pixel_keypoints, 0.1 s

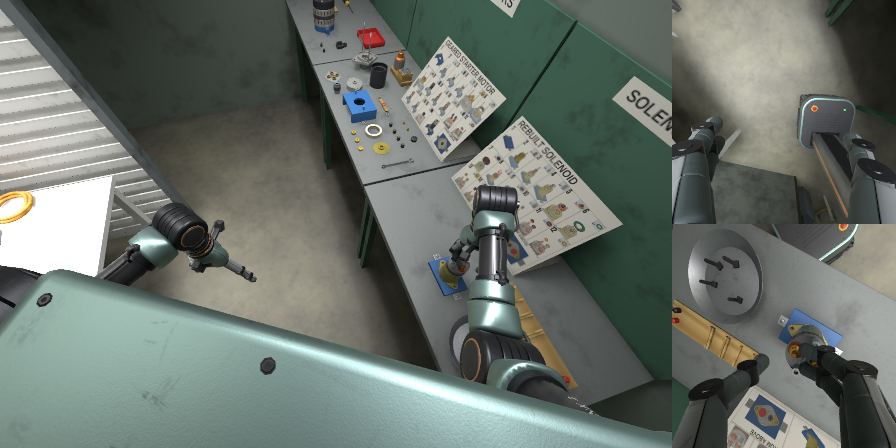R 367 109 755, 15 66 74, -72 -44 54, 32, tips 0 -25 146, 12 24 146, -12 24 147. L -288 122 716, 0 50 87, 97 21 -12, 126, tips 0 75 145, 12 -74 147, -12 -74 147. Base. Camera 1660, 0 -50 -86

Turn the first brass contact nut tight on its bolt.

R642519499642562506624553497t500500500i500500500m500500500 L370540500 B500500500
